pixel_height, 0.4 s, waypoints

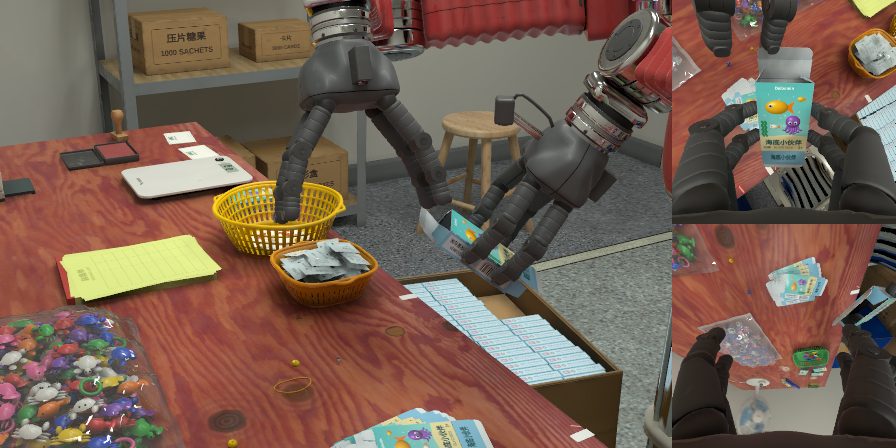R 23 281 741, 11 90 -41, 96 2 29, 126, tips 18 -74 147, 18 74 147, -18 74 147, -18 -74 147. L 152 348 779, -57 82 9, 16 0 99, 52, tips 18 34 146, 18 -34 147, -18 -34 147, -18 34 146. Camera 541, 0 38 92, 100 1 0

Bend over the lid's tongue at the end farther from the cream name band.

R366223242 L487247193500500500485t500495499i500508499m500508499r500491498
